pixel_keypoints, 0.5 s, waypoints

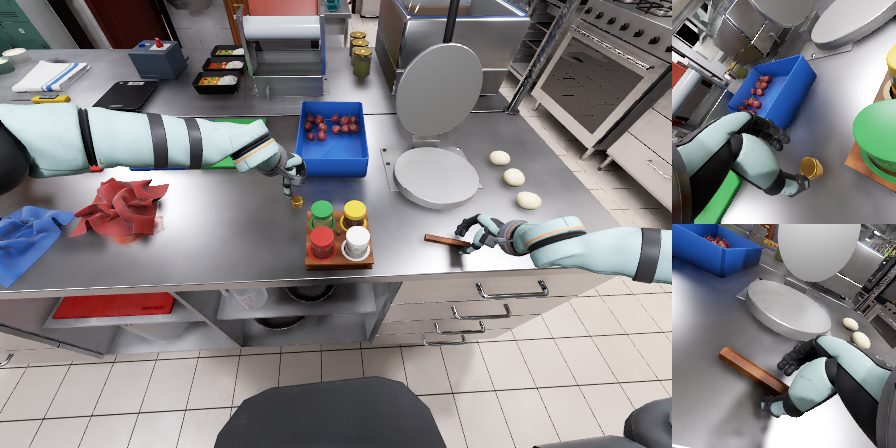R 287 39 590, -34 51 79, 22 -78 59, 40, tips 13 13 105, 18 65 106, 4 66 105. L -97 -88 615, -1 61 79, -34 75 -58, 46, tips 13 -10 104, 18 -69 106, 3 -68 105. Base. Head -6 46. Camera 1368, 1 -61 -79

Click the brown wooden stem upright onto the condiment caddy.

R669482504624542499623508506t500500500i500500500m500501500 L454396547454472537465441542t500501500i500500500m500500500 B500500500
